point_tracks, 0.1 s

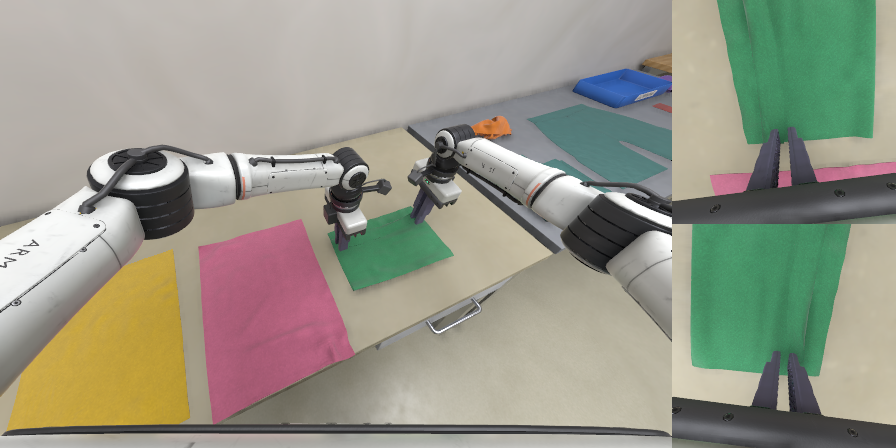R 239 -20 723, -3 59 81, -38 -76 53, 12. L 15 51 663, -3 59 81, 38 75 -54, 13. Base. Head 0 50. Camera 1373, 0 -64 -77
0: (430.4, 187.3, 0.626)
1: (419.4, 220.2, 0.715)
2: (413.3, 212.1, 0.732)
10: (342.9, 214.3, 0.566)
11: (342.9, 246.8, 0.654)
12: (338.0, 237.1, 0.671)
base: (0.000, 0.000, 0.000)
head: (0.001, 0.873)

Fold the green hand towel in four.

0: (428.6, 190.4, 0.637)
1: (418.6, 222.9, 0.724)
2: (412.5, 215.0, 0.742)
10: (342.2, 217.9, 0.576)
11: (342.7, 249.8, 0.663)
12: (337.9, 240.2, 0.681)
